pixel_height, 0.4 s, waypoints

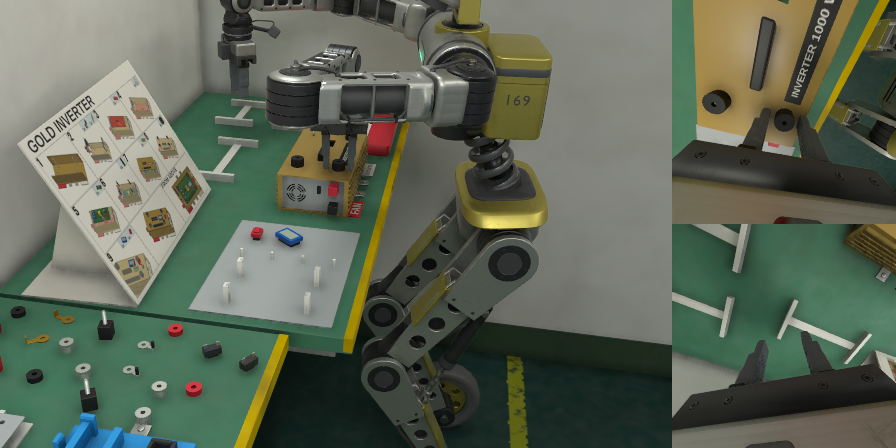R -209 574 1703, 0 100 0, 45 0 -90, 47. L 24 619 1394, 0 100 0, 99 0 -11, 38. Base. Camera 710, 2 48 88, 100 -3 0

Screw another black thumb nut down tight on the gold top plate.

R238088136 L338162091500478500500 B501500500
